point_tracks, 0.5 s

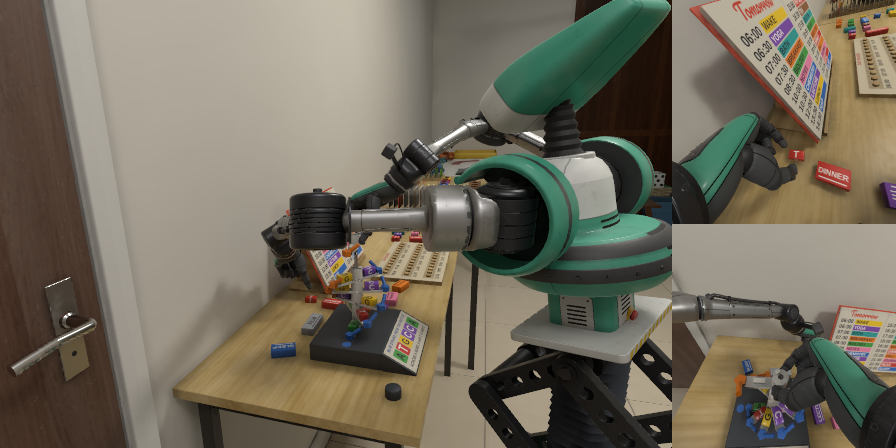R 44 28 948, -24 96 -11, -79 -13 60, 10, tips 16 29 124, 16 63 125, 7 45 62, -10 42 56, -22 42 51. L -82 159 1188, 38 86 34, 31 23 -92, 17, tips 15 -25 124, 15 -69 126, 7 -43 74, -10 -40 66, -21 -39 59. Base. Camera 519, -4 -97 -25
0: (367.8, 183.8, 0.962)
1: (360.6, 236.9, 0.939)
2: (349.4, 234.9, 0.957)
3: (0.016, 0.029, 0.124)
4: (0.016, 0.063, 0.125)
5: (0.007, 0.045, 0.062)
6: (-0.010, 0.042, 0.056)
7: (-0.022, 0.042, 0.051)
10: (287.0, 243.9, 1.147)
11: (306.8, 283.1, 1.171)
12: (303.5, 278.4, 1.205)
13: (0.015, -0.025, 0.124)
14: (0.015, -0.069, 0.126)
15: (0.007, -0.043, 0.074)
16: (-0.010, -0.040, 0.066)
17: (-0.021, -0.039, 0.059)
base: (0.000, 0.000, 0.000)

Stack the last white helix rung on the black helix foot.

0: (368.1, 188.8, 0.963)
1: (359.1, 241.5, 0.943)
2: (351.6, 240.1, 0.955)
3: (0.017, 0.040, 0.122)
4: (0.017, 0.054, 0.122)
6: (-0.010, 0.042, 0.057)
7: (-0.021, 0.042, 0.051)
13: (0.016, -0.025, 0.124)
